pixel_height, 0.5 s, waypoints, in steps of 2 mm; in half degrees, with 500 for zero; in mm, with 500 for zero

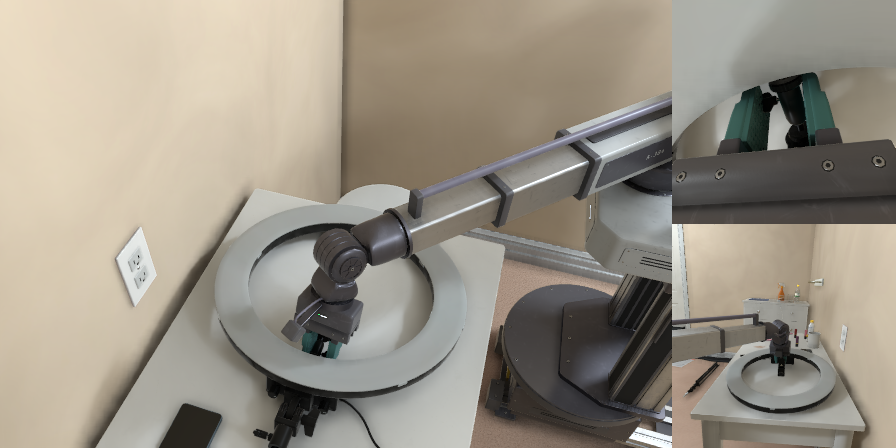R -20 876 558, -17 93 -32, -91 -2 42, 31. Camera 1680, 0 72 70, 100 -1 0

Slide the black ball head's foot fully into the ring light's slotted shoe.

R320349401500500500469
